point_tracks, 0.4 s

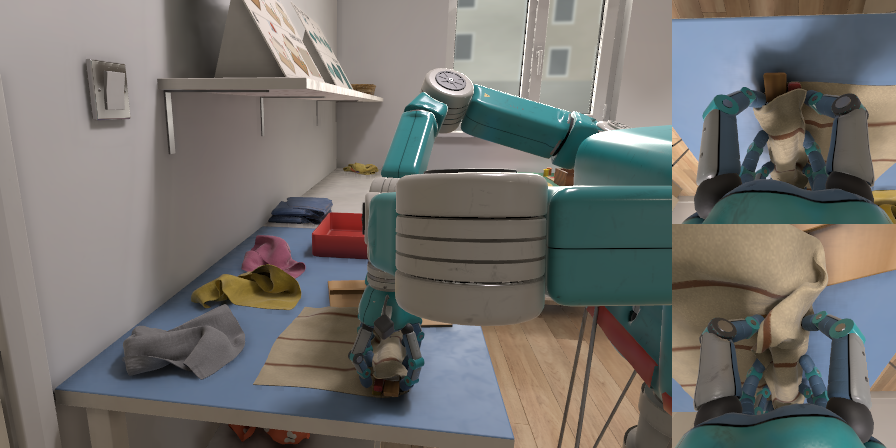R 88 172 754, 0 97 23, 57 20 -80, 58, tips 0 -35 123, 34 0 123, 0 36 123, -37 0 123. L 71 201 644, 0 97 24, -82 14 -55, 58, tips 0 36 123, 34 0 122, 0 -35 123, -35 0 123. Base. Camera 371, 0 -97 -24
0: (392.1, 258.5, 0.726)
1: (374.2, 320.7, 0.785)
2: (406.3, 339.0, 0.723)
3: (0.000, -0.035, 0.123)
4: (0.034, 0.000, 0.123)
5: (0.000, 0.036, 0.123)
6: (-0.037, 0.000, 0.123)
10: (388.8, 287.0, 0.615)
11: (364.5, 377.8, 0.622)
12: (407.6, 360.3, 0.665)
13: (0.000, 0.036, 0.123)
14: (0.034, 0.000, 0.122)
15: (0.000, -0.035, 0.123)
16: (-0.035, 0.000, 0.123)
base: (0.000, 0.000, 0.000)

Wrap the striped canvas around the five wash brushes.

0: (391.9, 259.5, 0.725)
1: (373.0, 321.0, 0.787)
2: (407.3, 340.7, 0.721)
3: (0.000, -0.039, 0.123)
4: (0.040, 0.000, 0.124)
5: (0.000, 0.038, 0.123)
6: (-0.037, 0.000, 0.122)
10: (388.7, 289.2, 0.617)
11: (363.0, 380.0, 0.624)
12: (408.2, 361.5, 0.669)
14: (0.040, 0.000, 0.124)
15: (0.000, -0.038, 0.123)
16: (-0.038, 0.000, 0.124)
